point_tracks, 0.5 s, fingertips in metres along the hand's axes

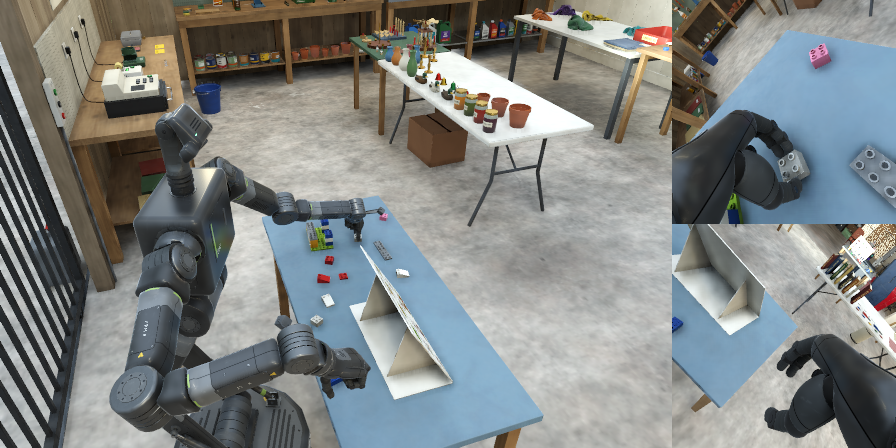R 16 350 1079, 2 83 56, 84 -32 44, 48, tips 14 15 124, 24 78 125, 6 78 125, -10 40 66, -22 39 60. L 93 45 2137, 2 83 56, 4 55 -83, 35, tips 15 -21 124, 23 -71 126, 7 -71 126, -10 -40 66, -21 -39 59. Base. Camera 1260, -3 -83 -56
0: (341.2, 346.5, 1.012)
1: (328.9, 392.2, 1.064)
2: (355.1, 377.7, 1.094)
3 thumb: (0.014, 0.015, 0.124)
4 index: (0.024, 0.078, 0.125)
5 middle: (0.006, 0.078, 0.125)
6 ring: (-0.010, 0.040, 0.066)
7 little: (-0.022, 0.039, 0.060)
10: (356.8, 209.8, 2.070)
11: (357.3, 237.3, 2.114)
12: (356.3, 229.9, 2.160)
13 thumb: (0.015, -0.021, 0.124)
14 index: (0.023, -0.071, 0.126)
15 middle: (0.007, -0.071, 0.126)
16 ring: (-0.010, -0.040, 0.066)
17 little: (-0.021, -0.039, 0.059)
base: (0.000, 0.000, 0.000)

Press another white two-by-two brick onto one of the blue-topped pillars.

0: (341.2, 346.4, 1.012)
1: (328.9, 392.2, 1.065)
2: (355.2, 377.6, 1.094)
3 thumb: (0.015, 0.016, 0.124)
5 middle: (0.006, 0.077, 0.125)
7 little: (-0.021, 0.039, 0.060)
10: (356.7, 211.3, 2.074)
11: (357.0, 237.1, 2.127)
12: (356.4, 232.7, 2.154)
13 thumb: (0.016, -0.042, 0.120)
14 index: (0.023, -0.059, 0.123)
15 middle: (0.006, -0.059, 0.122)
16 ring: (-0.010, -0.041, 0.064)
17 little: (-0.021, -0.039, 0.057)
